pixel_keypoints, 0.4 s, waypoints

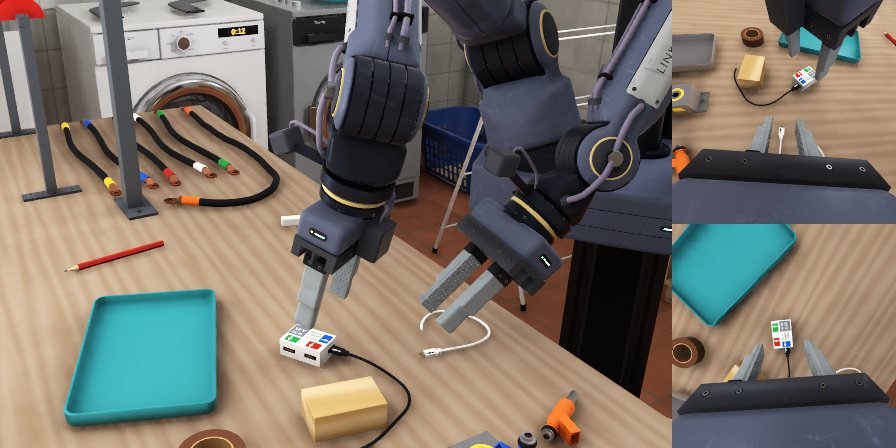R -12 77 761, -22 83 52, 49 -36 79, 58. L 110 89 776, -71 71 6, -32 -40 86, 32. Camera 456, 0 -91 -41

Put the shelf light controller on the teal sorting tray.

R516540527469705525506651524 L681554519
